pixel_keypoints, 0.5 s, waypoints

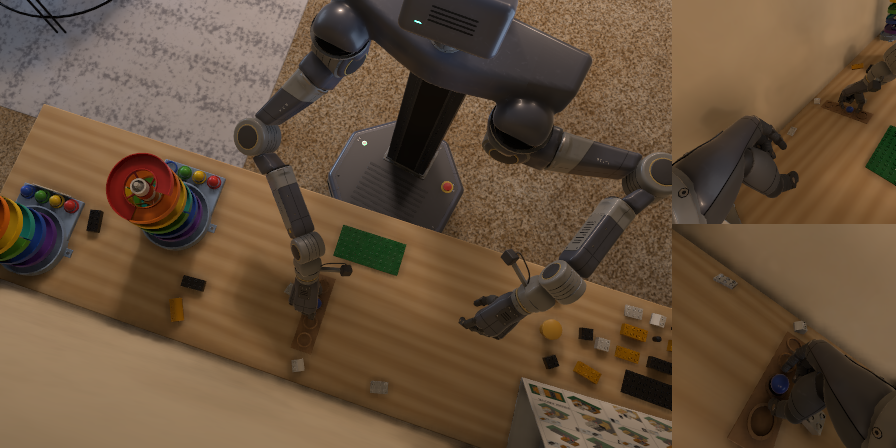R -56 219 1491, 13 24 96, -25 95 -21, 29, tips 15 17 124, 15 77 125, 7 43 74, -10 40 66, -22 39 59. L 310 202 1237, -24 9 97, 68 -69 23, 23, tips 15 -21 124, 15 -73 125, 6 -43 74, -10 -40 66, -22 -39 59. Base. Camera 2250, 0 -21 -98

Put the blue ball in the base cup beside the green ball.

R471609500480606499478625501t500509500i500490500m500500500r500500500l501500501 L661635500t500500500i500500500m500500500r500500500l500500500
